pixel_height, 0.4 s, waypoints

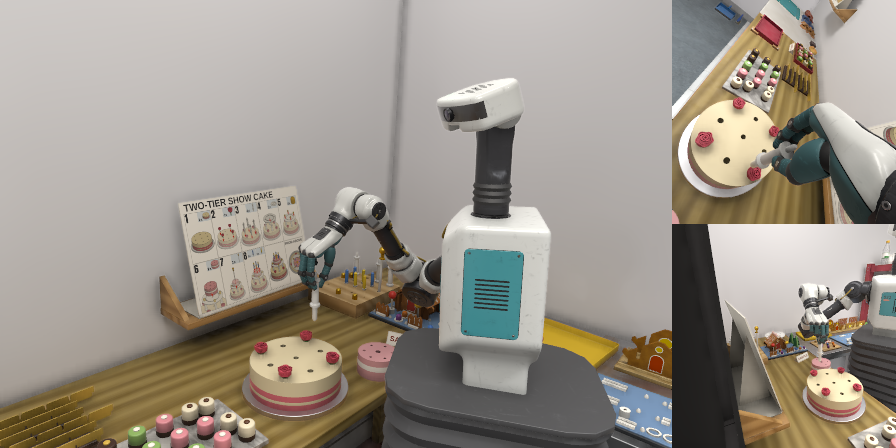R -33 445 1160, -6 100 -4, -79 -7 -61, 7, tips 15 35 124, 23 57 125, 6 58 126, -10 43 56, -22 42 51. Base. Camera 691, 1 25 97, 100 -4 0

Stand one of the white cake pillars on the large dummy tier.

R320304203500466500493t500521492i498489496m499488494r499499501l500500500 B500500500
